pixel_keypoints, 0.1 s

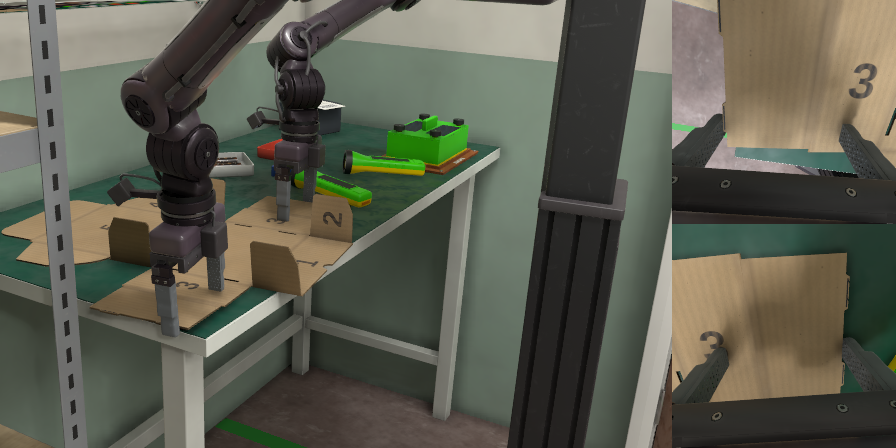R -71 -34 1415, -5 95 32, 34 -28 90, 110. L -181 101 1009, -1 91 41, 33 -39 86, 110. Base. Camera 458, 4 -94 -33

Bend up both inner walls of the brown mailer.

R461361490445474491472446492 L362463519388567512339626509 B500500500
